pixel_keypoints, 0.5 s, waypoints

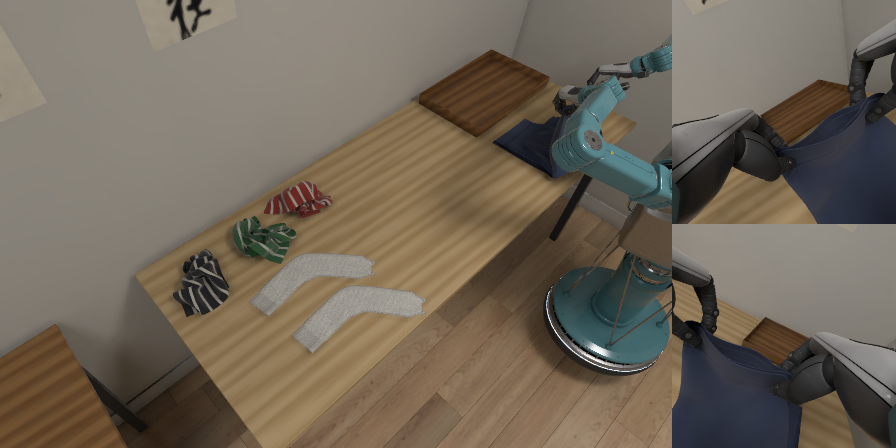R 865 -435 1562, -28 69 67, -58 -68 45, 0, tips 16 38 124, 22 53 125, 5 53 125. L 753 -369 1513, 22 40 89, 58 67 -45, 0, tips 15 -41 123, 17 -57 125, 4 -55 124. Base. Camera 1223, -2 -63 -78

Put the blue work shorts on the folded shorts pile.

R712281635708330611703329613t503529487i498482492m500491496 L677318635685355612682354611t504475488i502519492m500505497 B500500500
